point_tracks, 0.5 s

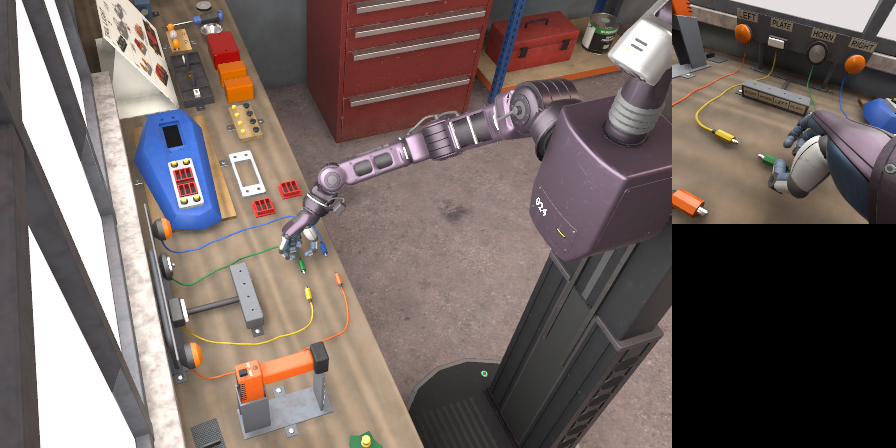R -82 80 1485, 10 92 37, -96 18 -20, 10, tips 14 24 90, 14 56 91, 5 36 62, -8 34 55, -18 33 50. Base. Camera 2039, 3 -66 -75
0: (293.2, 209.3, 1.441)
1: (305.8, 256.7, 1.488)
2: (293.1, 259.2, 1.482)
3: (0.014, 0.024, 0.090)
4: (0.014, 0.056, 0.091)
5: (0.005, 0.036, 0.062)
6: (-0.008, 0.034, 0.055)
7: (-0.018, 0.033, 0.050)
base: (0.000, 0.000, 0.000)

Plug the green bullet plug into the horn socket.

0: (293.3, 213.7, 1.452)
1: (306.0, 260.6, 1.500)
2: (293.0, 263.2, 1.493)
3: (0.014, 0.023, 0.091)
5: (0.005, 0.037, 0.062)
